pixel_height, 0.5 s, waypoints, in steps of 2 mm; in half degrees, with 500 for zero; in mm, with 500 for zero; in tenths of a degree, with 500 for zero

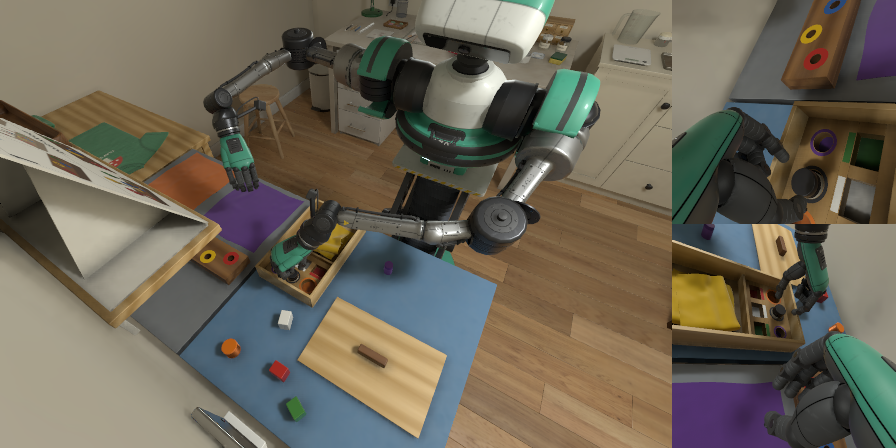R -258 585 647, -1 100 1, 41 1 -91, 21, tips 15 29 125, 21 65 126, 4 65 125, -13 65 122, -28 67 110. L -139 683 417, -1 100 -1, 98 1 22, 22, tips 15 -21 125, 15 -73 126, 6 -43 74, -10 -40 66, -22 -40 58. Base. Camera 1534, -2 77 64, 100 3 0

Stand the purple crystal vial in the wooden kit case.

R251181474500500500499t500499500i500500500m500500500r500499500l500500500 L289264433500500500501t500501500i499499500m500500500r500500500l501501501 B500500500
